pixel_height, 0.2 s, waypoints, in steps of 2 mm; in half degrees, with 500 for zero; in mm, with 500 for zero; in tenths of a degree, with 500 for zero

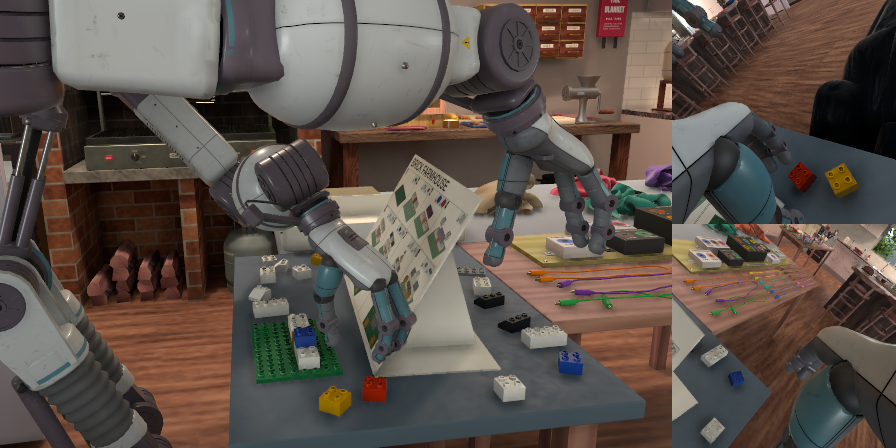R 245 211 684, 1 100 0, 91 -1 41, 119, tips 21 -14 152, 30 130 154, 6 130 155. L 25 372 761, -1 100 -1, -88 0 47, 56, tips 21 -19 153, 34 -96 154, 9 -97 154. Base. Camera 1224, 0 26 97, 100 2 0

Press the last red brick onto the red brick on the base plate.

R542243506t500500500i500500500 L368352420501473499501t500500500i500500500m500500500
